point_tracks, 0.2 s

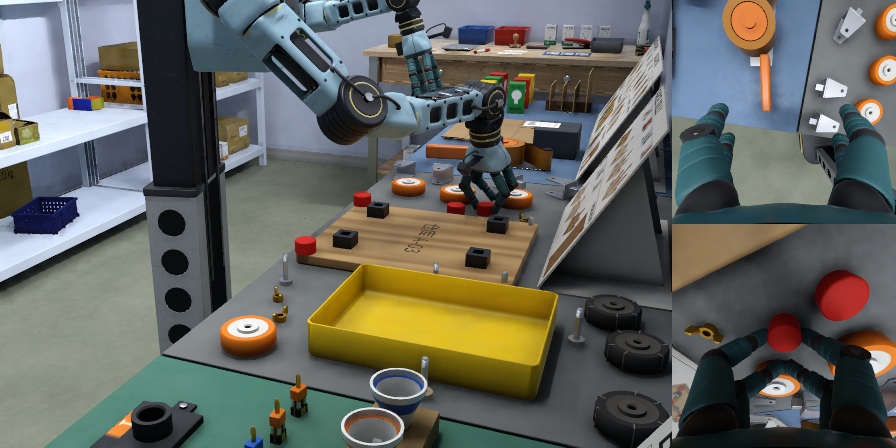R 313 -46 1460, 18 85 49, -74 -21 64, 27, tips 19 -21 130, 19 22 130, -19 7 125, -19 -6 125. L 224 -332 1751, 29 93 21, -24 28 -93, 112, tips 19 66 131, 19 -66 131, -19 -66 131, -19 66 131. Base. Camera 1316, -1 -94 -34
0: (485.3, 147.0, 1.400)
1: (500.1, 202.7, 1.445)
2: (479.9, 198.3, 1.475)
3: (0.019, -0.021, 0.130)
4: (0.019, 0.022, 0.130)
5: (-0.019, 0.007, 0.125)
6: (-0.019, -0.006, 0.125)
10: (413.7, 37.6, 1.726)
11: (423.7, 89.3, 1.690)
12: (430.2, 83.5, 1.813)
13: (0.019, 0.066, 0.131)
14: (0.019, -0.066, 0.131)
15: (-0.019, -0.066, 0.131)
16: (-0.019, 0.066, 0.131)
base: (0.000, 0.000, 0.000)

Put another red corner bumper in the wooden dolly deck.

0: (485.9, 139.9, 1.395)
1: (497.4, 195.4, 1.445)
2: (483.7, 192.5, 1.465)
3: (0.019, -0.008, 0.126)
4: (0.019, 0.002, 0.124)
5: (-0.019, 0.003, 0.125)
6: (-0.019, -0.002, 0.124)
10: (413.7, 37.6, 1.726)
11: (423.7, 89.3, 1.690)
12: (430.1, 83.5, 1.813)
